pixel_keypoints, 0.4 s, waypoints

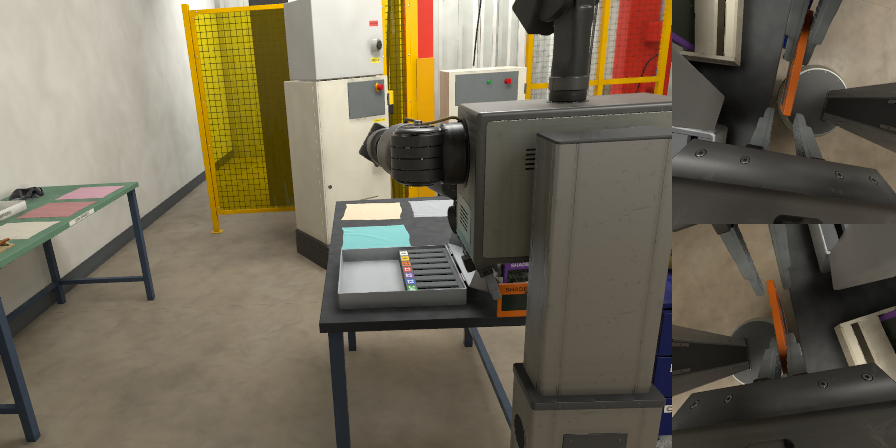R 483 165 1273, -52 81 28, 3 -31 95, 9. L 394 167 1276, 40 88 27, -3 31 -95, 28. Base. Camera 662, -6 -95 -31

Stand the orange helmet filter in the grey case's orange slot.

R722540500692600503690595497 L657536499 B500500500
